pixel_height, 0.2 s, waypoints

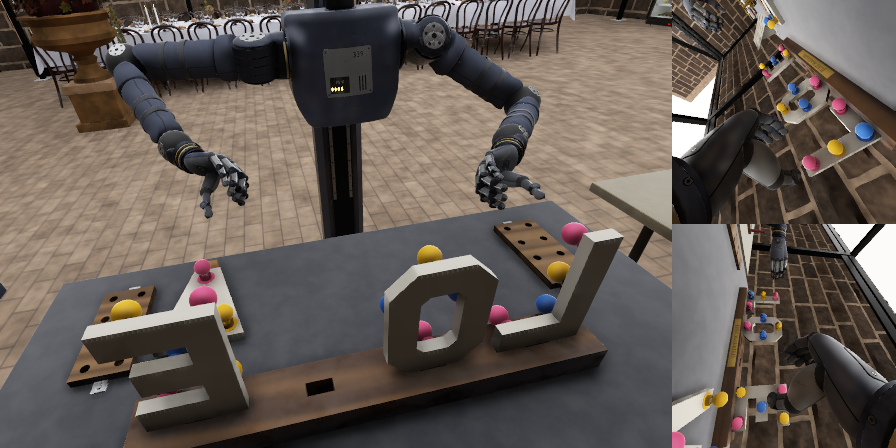R -241 362 605, 18 45 -87, 92 -39 -1, 57, tips 15 11 124, 21 83 125, 4 83 125, -12 84 122, -27 86 109. L 304 352 561, 20 0 -98, 98 -2 20, 58, tips 15 -10 124, 21 -83 126, 4 -83 125, -13 -83 122, -27 -86 109. Base. Camera 553, -3 57 82, 100 6 0

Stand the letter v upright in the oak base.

R223206189500500500499t500500500i500500500m500500500r500500500 L518199199500500500501t500500500i500500500m500500500r500500500 B530500503
